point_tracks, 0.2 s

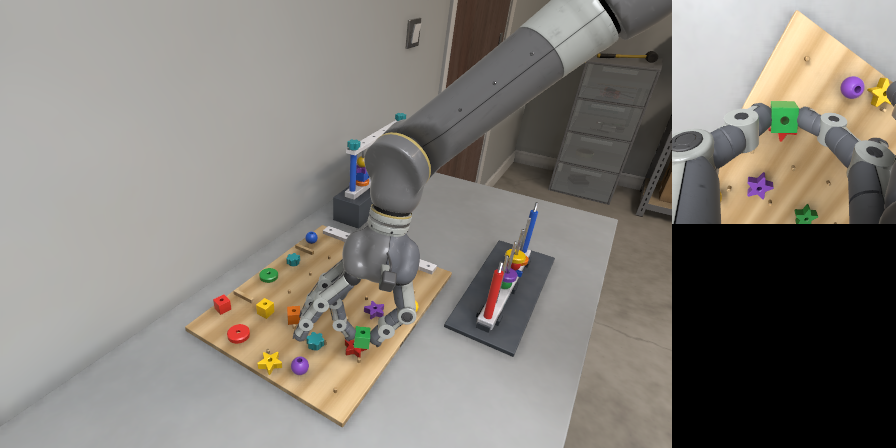R 44 167 685, -17 92 35, -98 -18 0, 19, tips 0 -22 176, 30 96 175, 0 20 178, -30 95 176. Base. Camera 595, 1 -85 -52
0: (378.5, 261.3, 0.643)
1: (374.9, 331.2, 0.685)
2: (350.8, 326.8, 0.685)
3: (0.000, -0.022, 0.176)
4: (0.030, 0.096, 0.175)
5: (0.000, 0.020, 0.178)
6: (-0.030, 0.095, 0.176)
base: (0.000, 0.000, 0.000)

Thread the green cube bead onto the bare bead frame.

0: (403.2, 239.5, 0.653)
1: (393.4, 308.9, 0.695)
2: (378.8, 305.7, 0.697)
3: (0.000, -0.012, 0.173)
5: (0.000, 0.006, 0.173)
